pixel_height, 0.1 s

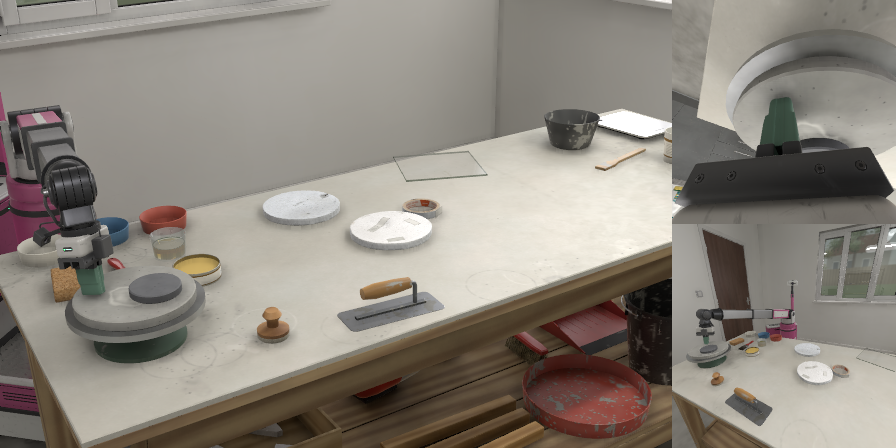R -464 708 1406, 9 98 -15, 28 12 95, 0. Camera 822, -2 39 92, 100 4 0

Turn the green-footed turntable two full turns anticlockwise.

R091297111500500500501
